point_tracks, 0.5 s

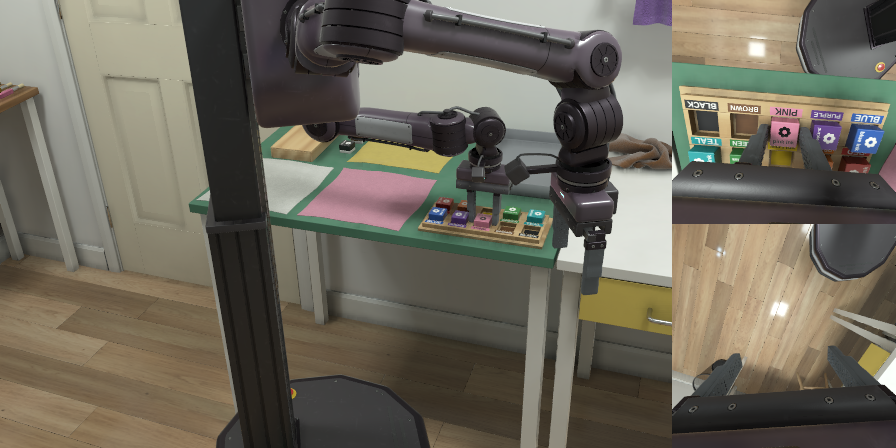R 329 52 1083, 7 87 49, -7 -48 87, 110. L 317 -14 1682, 7 87 49, -91 -14 38, 40. Base. Camera 862, -7 -87 -49
0: (580.7, 182.7, 1.025)
1: (590.0, 286.6, 1.027)
2: (558.2, 236.9, 1.140)
10: (484.1, 165.7, 1.623)
11: (469.2, 214.4, 1.693)
12: (496.6, 218.3, 1.670)
base: (0.000, 0.000, 0.000)

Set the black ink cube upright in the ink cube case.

0: (580.6, 182.8, 1.025)
1: (590.1, 286.6, 1.027)
2: (558.3, 237.0, 1.140)
10: (484.2, 160.0, 1.617)
11: (469.3, 209.1, 1.687)
12: (496.7, 212.9, 1.664)
